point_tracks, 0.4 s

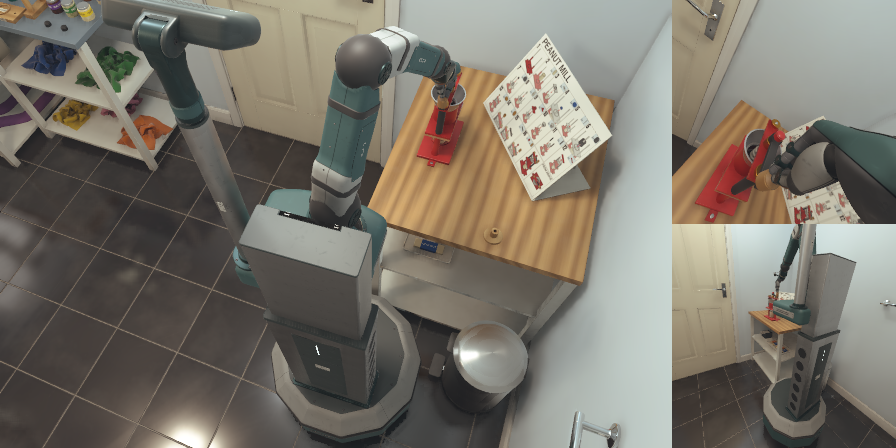R 298 -364 1429, 7 50 87, 59 -72 37, 0, tips 15 43 124, 23 48 125, 6 49 124. Base. Camera 2125, -6 -51 -86
0: (447.6, 58.3, 1.326)
1: (440.4, 94.0, 1.426)
2: (444.1, 89.5, 1.433)
3: (0.015, 0.043, 0.124)
4: (0.023, 0.048, 0.125)
5: (0.006, 0.049, 0.124)
base: (0.000, 0.000, 0.000)

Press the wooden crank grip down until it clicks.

0: (448.0, 60.5, 1.332)
1: (440.5, 96.3, 1.431)
2: (444.2, 91.9, 1.439)
3: (0.020, 0.080, 0.102)
4: (0.018, 0.031, 0.115)
5: (0.004, 0.034, 0.114)
